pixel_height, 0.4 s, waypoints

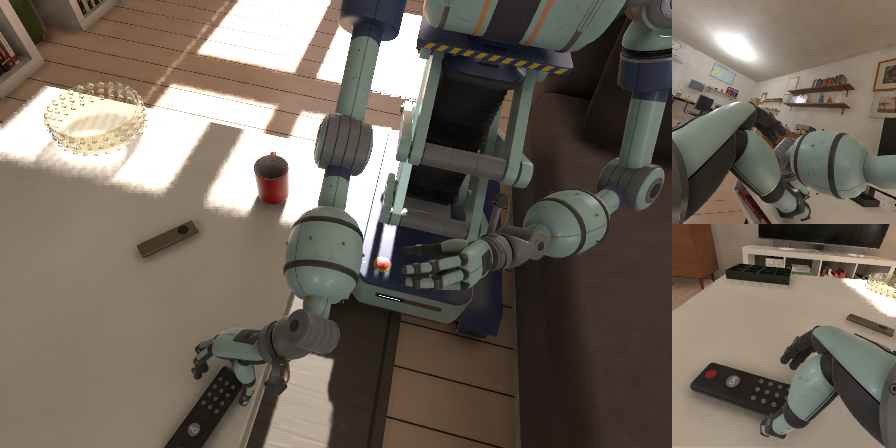R -146 712 159, -27 88 -40, -87 -4 50, 75, tips 15 1 125, 23 91 125, 6 92 125, -10 40 66. L 158 543 312, -96 27 6, 22 60 77, 90, tips 15 6 124, 24 -99 125, 6 -99 125, -10 -40 67. Camera 761, 6 82 57, 100 -7 0

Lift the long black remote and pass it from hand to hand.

R222384039501500499495t500504500i500498500m500497500r501500500 L409261217500500500501t500500500i500500500m500500500r500500500
